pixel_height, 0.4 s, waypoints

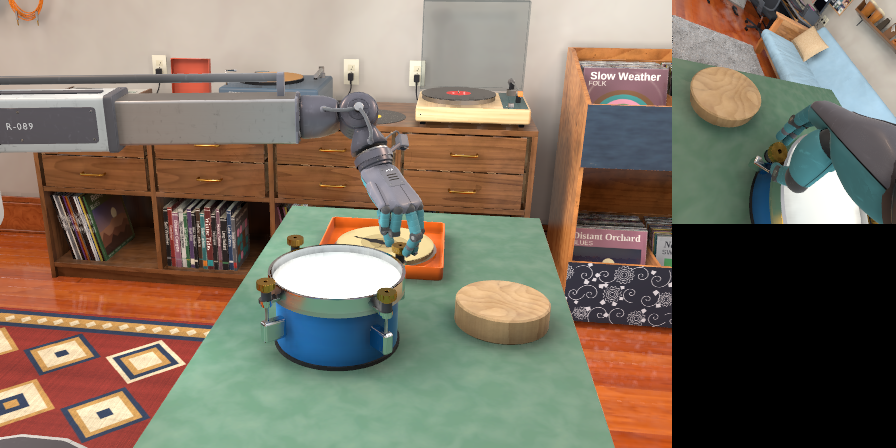R 110 452 1117, 0 100 0, 54 0 -84, 33, tips 11 23 121, 24 70 123, 10 70 122, -8 29 67, -17 31 59. Base. Camera 592, 0 35 94, 100 0 0

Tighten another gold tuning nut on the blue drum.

R400243140500500500508t503497501i500506501m497505500r499503509l500500510 B500500500
